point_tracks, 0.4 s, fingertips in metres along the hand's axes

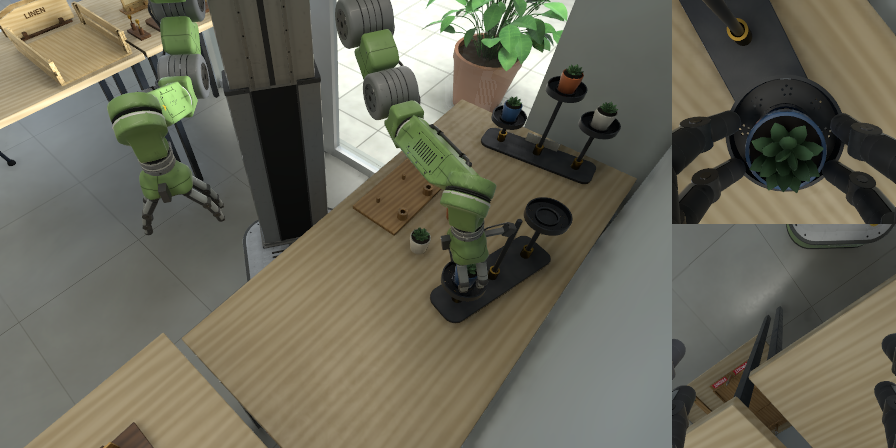R -319 -16 898, 2 62 79, 97 -19 12, 126, tips 18 -74 147, 18 74 147, -18 74 147, -18 -74 147. L 281 98 920, 23 59 78, 6 79 -62, 59, tips 18 38 146, 18 -37 147, -18 -35 146, -18 36 147. Base. Camera 930, -2 -62 -79
0: (164.2, 175.3, 0.804)
1: (147.8, 222.0, 0.890)
2: (218.4, 209.0, 0.907)
3 thumb: (0.018, -0.074, 0.147)
4 index: (0.018, 0.074, 0.147)
5 middle: (-0.018, 0.074, 0.147)
6 ring: (-0.018, -0.074, 0.147)
10: (466.0, 237.3, 0.827)
11: (470.1, 284.8, 0.895)
12: (461.0, 253.5, 0.944)
13 thumb: (0.018, 0.038, 0.146)
14 index: (0.018, -0.037, 0.147)
15 middle: (-0.018, -0.035, 0.146)
16 ring: (-0.018, 0.036, 0.147)
base: (0.000, 0.000, 0.000)

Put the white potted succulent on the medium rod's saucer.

0: (164.3, 175.1, 0.804)
1: (147.8, 221.9, 0.889)
2: (218.4, 208.9, 0.907)
10: (470.1, 226.0, 0.799)
11: (475.0, 279.1, 0.863)
12: (463.6, 241.3, 0.921)
13 thumb: (0.018, 0.046, 0.146)
14 index: (0.018, -0.045, 0.146)
15 middle: (-0.018, -0.045, 0.146)
16 ring: (-0.018, 0.045, 0.147)
